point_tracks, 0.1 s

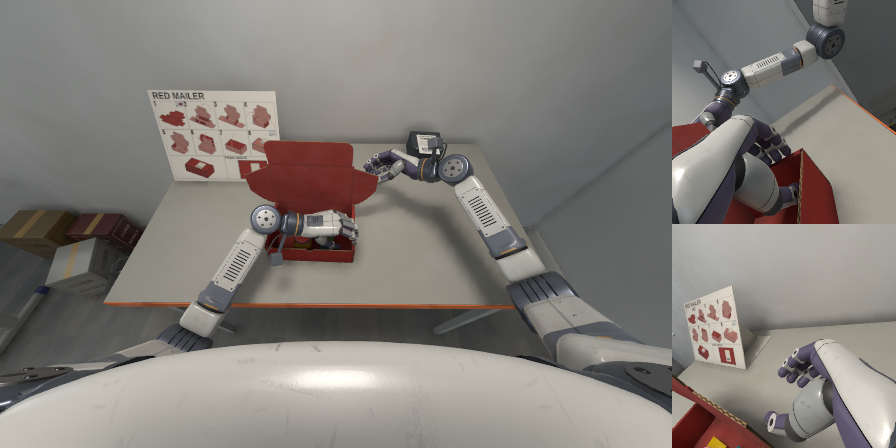R 103 -148 661, -86 38 35, -14 -83 55, 45, tips 15 17 124, 21 77 126, 4 77 126, -13 78 121, -28 80 109. L 26 53 624, 54 46 71, -84 38 40, 36, tips 15 -21 124, 21 -72 125, 4 -72 125, -12 -73 122, -28 -75 109. Base. Head 0 56. Camera 1406, 0 -56 -83
0: (409.7, 153.1, 0.618)
1: (372.6, 180.9, 0.643)
2: (367.7, 165.3, 0.678)
3: (0.015, 0.017, 0.124)
4: (0.021, 0.077, 0.126)
5: (0.004, 0.077, 0.126)
6: (-0.013, 0.078, 0.121)
7: (-0.028, 0.080, 0.109)
10: (318.6, 222.2, 0.539)
11: (335.8, 245.3, 0.635)
12: (352.9, 238.4, 0.613)
13: (0.015, -0.021, 0.124)
14: (0.021, -0.072, 0.125)
15: (0.004, -0.072, 0.125)
16: (-0.012, -0.073, 0.122)
17: (-0.028, -0.075, 0.109)
base: (0.000, 0.000, 0.000)
head: (-0.001, 0.976)

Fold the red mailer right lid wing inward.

0: (410.2, 155.3, 0.614)
1: (372.8, 183.2, 0.638)
2: (367.8, 167.4, 0.674)
3: (0.015, 0.016, 0.124)
5: (0.004, 0.077, 0.125)
10: (319.6, 224.8, 0.550)
11: (336.0, 247.4, 0.646)
12: (352.9, 240.7, 0.624)
14: (0.021, -0.072, 0.126)
16: (-0.013, -0.073, 0.122)
head: (-0.002, 0.976)
